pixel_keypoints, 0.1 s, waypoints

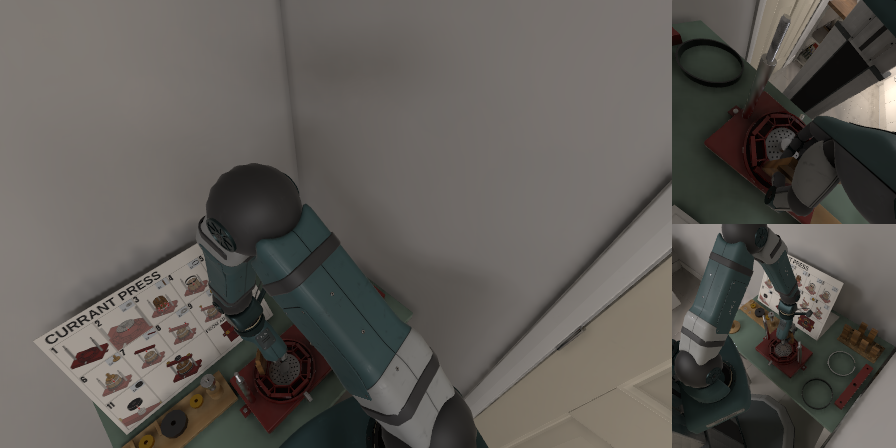R -162 308 808, -21 45 87, 67 71 -21, 9, tips 17 26 107, 19 55 108, 6 45 67. Base. Camera 875, 0 -69 -72

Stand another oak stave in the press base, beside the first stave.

R436672500432678499437687501t500501498i500498499m500499500 B500500500
